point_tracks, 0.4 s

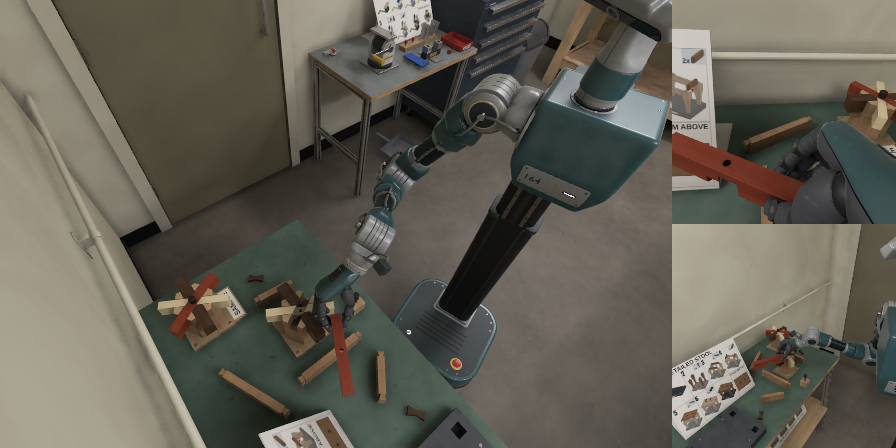R 0 227 831, 7 94 34, -97 15 -19, 18, tips 16 29 124, 20 62 126, 4 61 125, -13 60 121, -28 58 109. Camera 978, 3 -61 -79
0: (330.9, 276.2, 0.790)
1: (343.0, 321.2, 0.835)
2: (326.9, 324.6, 0.828)
3: (0.016, 0.029, 0.124)
4: (0.020, 0.062, 0.126)
5: (0.004, 0.061, 0.125)
6: (-0.013, 0.060, 0.121)
7: (-0.028, 0.058, 0.109)

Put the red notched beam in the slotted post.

0: (324.6, 246.3, 0.838)
1: (324.0, 293.4, 0.875)
2: (314.4, 292.2, 0.874)
3: (0.017, 0.062, 0.110)
4: (0.020, 0.041, 0.117)
5: (0.004, 0.054, 0.122)
6: (-0.012, 0.055, 0.120)
